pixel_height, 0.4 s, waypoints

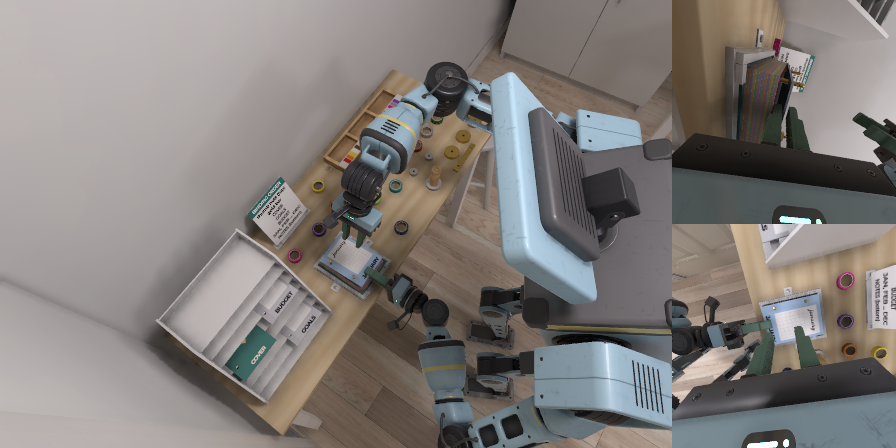R -44 1010 462, -15 97 -21, -81 0 58, 30. L -7 1161 426, -79 8 60, -8 -100 3, 8. Base. Camera 1224, -8 89 45, 100 9 0

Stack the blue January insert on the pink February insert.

R352238214 L377280067500500500501 B500500500
